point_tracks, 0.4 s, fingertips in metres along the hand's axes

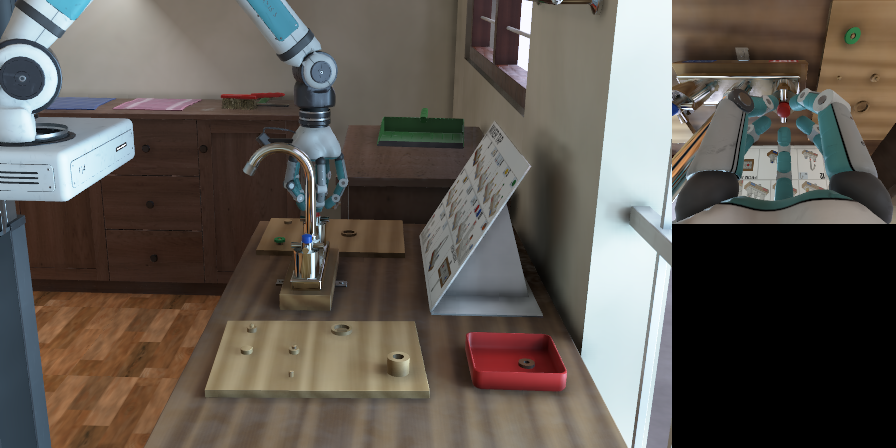R -41 -44 1519, -1 95 30, 84 -16 52, 33, tips 0 -25 147, 24 -8 147, 14 20 147, -14 20 146, -24 -8 147. Base. Camera 1352, 0 -95 -30
0: (313.7, 139.1, 1.483)
1: (301.7, 202.1, 1.506)
2: (325.4, 198.2, 1.533)
3 thumb: (0.000, -0.025, 0.147)
4 index: (0.024, -0.008, 0.147)
5 middle: (0.014, 0.020, 0.147)
6 ring: (-0.014, 0.020, 0.146)
7 little: (-0.024, -0.008, 0.147)
base: (0.000, 0.000, 0.000)

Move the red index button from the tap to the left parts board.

0: (313.0, 147.3, 1.488)
1: (301.2, 210.0, 1.510)
2: (324.9, 205.9, 1.538)
3 thumb: (0.000, -0.026, 0.147)
7 little: (-0.024, -0.008, 0.146)
